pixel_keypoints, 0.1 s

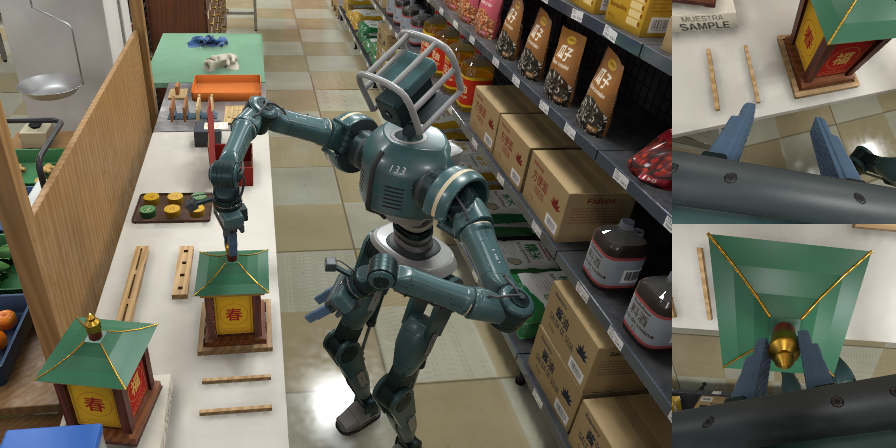R -265 58 1496, -3 83 55, -42 -51 75, 29. L -47 196 1386, -70 45 55, 30 -51 81, 58. Base. Camera 1154, 4 -84 -55

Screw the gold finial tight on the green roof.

R392472499394540500395525499 L516593500 B500500500
